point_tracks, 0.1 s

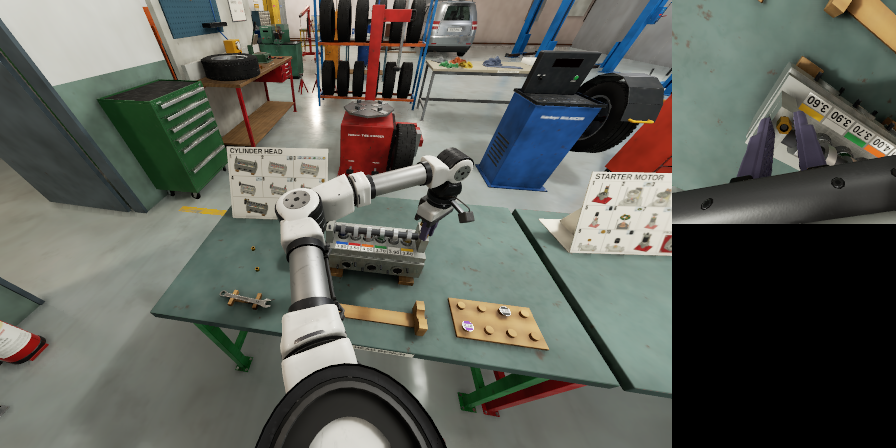R 269 29 666, 1 73 68, -79 42 -44, 21. Base. Camera 1476, 0 -72 -69
0: (438.0, 200.7, 0.584)
1: (429.7, 229.9, 0.676)
2: (421.2, 236.0, 0.657)
base: (0.000, 0.000, 0.000)

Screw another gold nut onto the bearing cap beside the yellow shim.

0: (437.7, 200.9, 0.584)
1: (426.3, 228.4, 0.680)
2: (424.7, 237.7, 0.653)
